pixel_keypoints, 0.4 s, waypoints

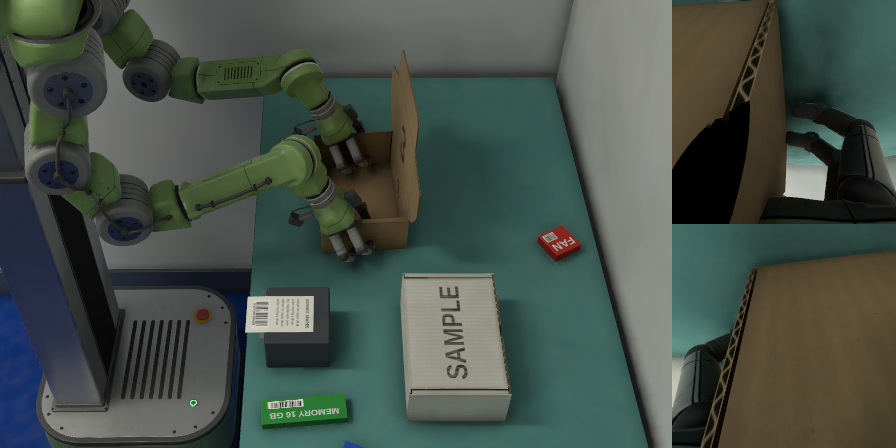R 55 39 1791, 51 59 62, 1 -73 69, 15, tips 18 -18 129, 18 13 127, -18 11 129, -18 -16 129. L 53 -135 1953, 49 61 62, 0 -71 70, 23, tips 18 13 128, 18 -26 127, -18 -21 129, -18 9 129. Base. Camera 1355, 0 -68 -74

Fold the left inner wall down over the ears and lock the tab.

R494476501528540503527523500t500502500i500499499m500499500r500502499 L494346499523393498523410501t500499499i500503501m500506497r500494497 B501501500
